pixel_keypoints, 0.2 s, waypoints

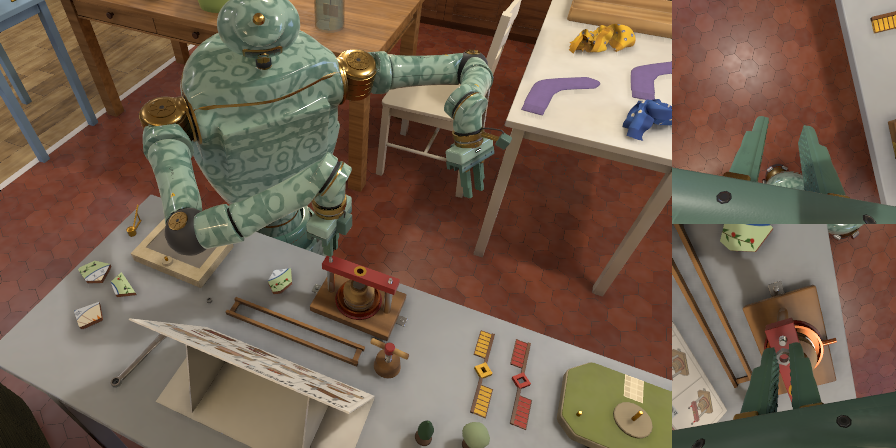R -12 51 1079, 1 68 74, 48 -65 59, 12. L 330 -84 1174, 22 84 50, -79 46 -42, 30. Base. Camera 1008, -1 -68 -73

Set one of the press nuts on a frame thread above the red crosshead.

R493477501491538504496529497 L631378500 B500500500
